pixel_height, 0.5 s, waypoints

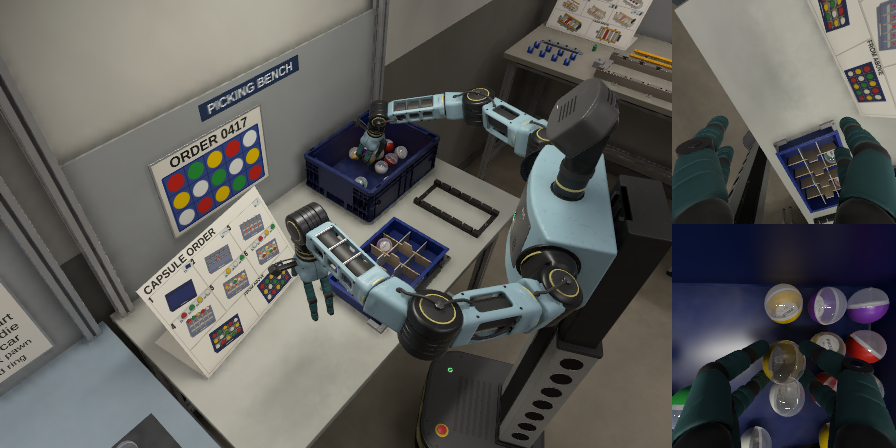R 118 1089 1382, -9 96 26, 67 -14 73, 30, tips 19 -23 131, 19 23 131, -19 24 131, -19 -23 131. L -56 911 662, 0 100 0, -40 0 92, 112, tips 18 66 131, 19 -66 131, -19 -66 131, -19 66 131. Base. Camera 1160, 0 72 69, 100 0 0

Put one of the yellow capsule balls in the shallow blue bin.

R371148171493500498485t499507497i500487496m500488496r500513496 L311289250500500500500t500500500i500500500m500500500r500500500 B500500500
